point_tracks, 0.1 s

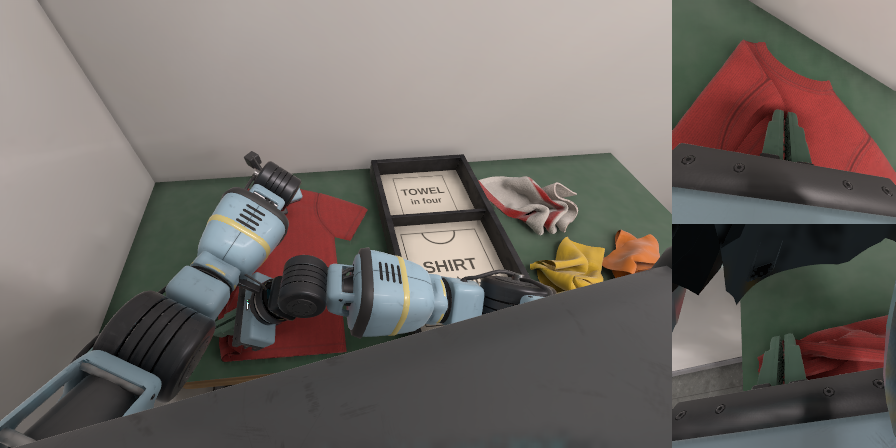R -204 187 554, -76 45 47, -8 -78 62, 4. L -157 -51 764, -23 8 97, 91 -32 25, 4. Base. Head -15 52. Camera 1399, 0 -61 -79
0: (264.6, 304.9, 0.497)
1: (220.4, 333.5, 0.546)
2: (222.3, 320.4, 0.561)
10: (273.6, 193.9, 0.648)
11: (276.2, 200.9, 0.767)
12: (266.9, 203.9, 0.761)
base: (0.000, 0.000, 0.000)
head: (-0.263, 0.909)

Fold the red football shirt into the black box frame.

0: (266.1, 306.7, 0.503)
1: (222.1, 334.8, 0.552)
2: (224.0, 321.8, 0.566)
10: (273.8, 194.6, 0.649)
11: (276.6, 201.4, 0.769)
12: (266.8, 204.5, 0.762)
